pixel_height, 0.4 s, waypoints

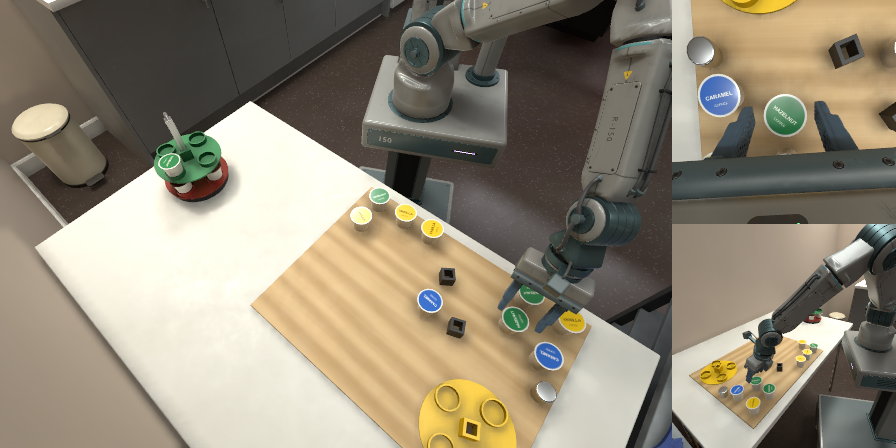R 323 657 223, -23 93 -30, -79 0 61, 60. Base. Camera 743, -2 84 54, 100 3 0

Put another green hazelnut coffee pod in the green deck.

R514320049500500500497
